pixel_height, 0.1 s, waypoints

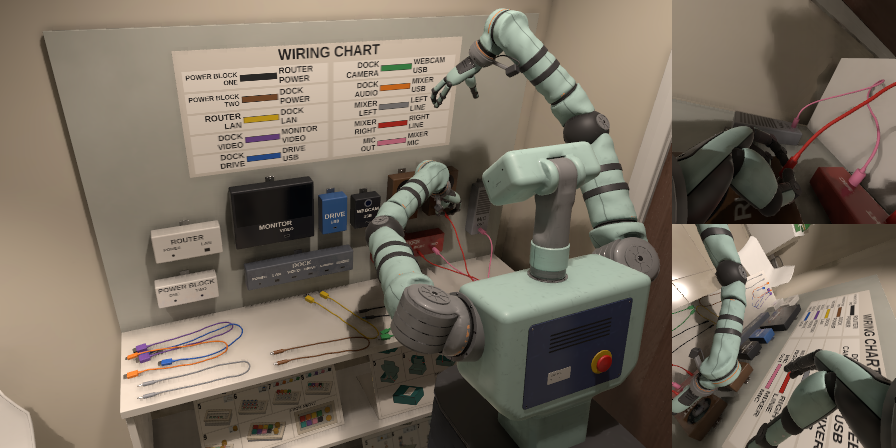R 299 316 1222, 12 85 52, -98 18 -8, 81, tips 13 -10 103, 18 89 104, 3 90 105. L 332 692 1325, -15 92 36, -93 0 -38, 0, tips 16 -31 90, 18 -47 91, 6 -38 52. Base. Camera 921, 0 48 88, 100 -1 0

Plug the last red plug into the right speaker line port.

R455098606499501501500t500500500i500500500 L443212234504500502500t499492496i499506496m500501501 B500500500
